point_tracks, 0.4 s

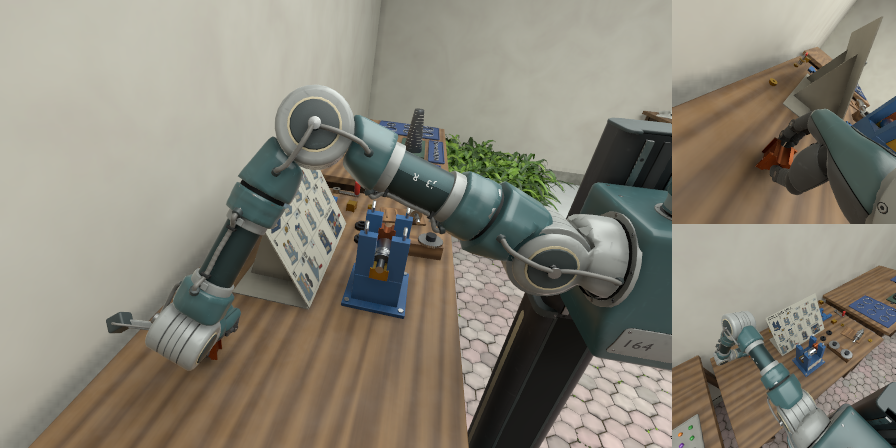R -239 220 704, -15 74 66, 7 -66 75, 24, tips 15 26 124, 23 66 125, 7 66 125, -10 43 56, -22 42 50. Base. Camera 1362, 8 -87 -49
0: (202.9, 301.9, 0.625)
1: (204.1, 350.8, 0.687)
2: (211.8, 329.8, 0.720)
3: (0.015, 0.026, 0.124)
4: (0.023, 0.066, 0.125)
5: (0.007, 0.066, 0.125)
6: (-0.010, 0.043, 0.056)
7: (-0.022, 0.042, 0.050)
base: (0.000, 0.000, 0.000)

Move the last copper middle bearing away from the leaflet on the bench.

0: (204.3, 308.9, 0.631)
1: (206.7, 352.5, 0.700)
2: (211.5, 338.5, 0.722)
3: (0.018, 0.051, 0.115)
4: (0.022, 0.054, 0.122)
5: (0.006, 0.055, 0.122)
